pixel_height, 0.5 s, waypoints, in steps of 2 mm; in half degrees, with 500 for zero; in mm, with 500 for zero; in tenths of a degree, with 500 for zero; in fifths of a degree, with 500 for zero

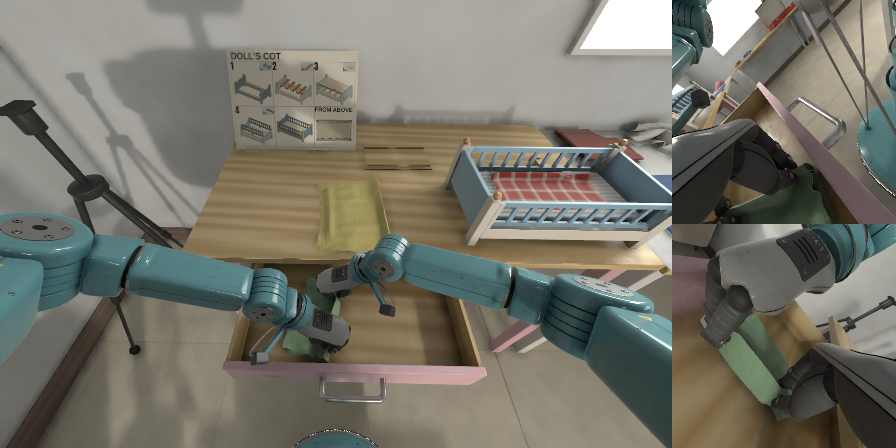R -4 603 297, 1 99 14, -100 0 7, 0, tips 13 38 124, 21 48 125, 6 50 126. L -12 602 181, 0 100 0, -100 0 6, 0, tips 14 -37 125, 22 -49 125, 4 -47 125. Base. Head 0 49. Camera 1312, 0 75 66, 100 0 0

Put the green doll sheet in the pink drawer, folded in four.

R340295354500506500500t506530487i497480490m499488493 L334345354500507500500t506461480i495525486m501511493 B500500500
